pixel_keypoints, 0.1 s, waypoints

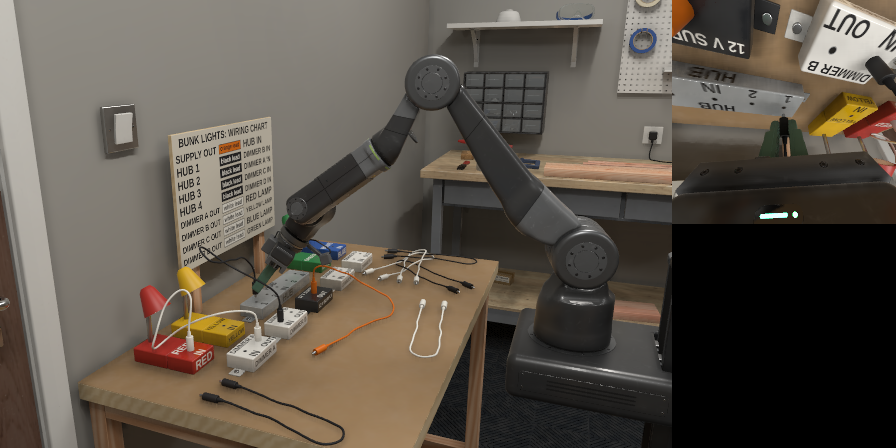R -175 138 1346, -58 77 25, -5 27 -96, 12. Base. Camera 567, -1 -96 -27

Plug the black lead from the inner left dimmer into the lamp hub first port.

R452530500424587496422592505 B500500500
